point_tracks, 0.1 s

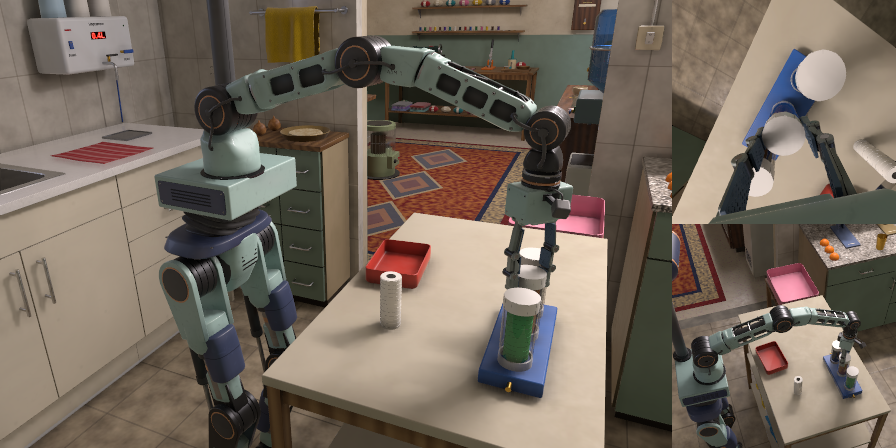R 358 100 995, 2 93 37, -94 15 -31, 57. Base. Camera 627, -2 -93 -37
0: (535.0, 216.6, 0.951)
1: (544.2, 273.2, 1.007)
2: (509.9, 280.5, 0.983)
base: (0.000, 0.000, 0.000)

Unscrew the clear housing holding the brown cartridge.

0: (535.1, 216.9, 0.949)
1: (535.4, 271.0, 1.016)
2: (519.1, 283.7, 0.971)
